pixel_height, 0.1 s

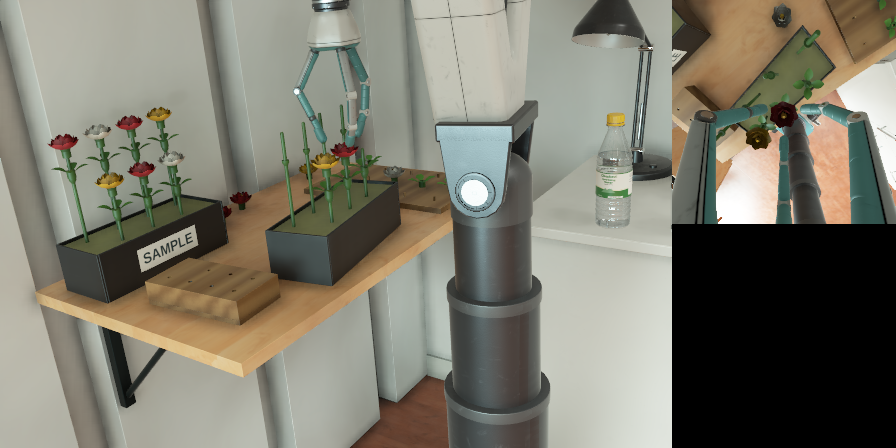R -17 288 1195, -1 100 0, 97 1 -23, 56, tips 0 -34 200, 29 17 199, -30 17 200. Base. Camera 498, -4 35 94, 99 10 0

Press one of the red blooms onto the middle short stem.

R342137205500500500499t500501500i500500500m500500500 B500500500
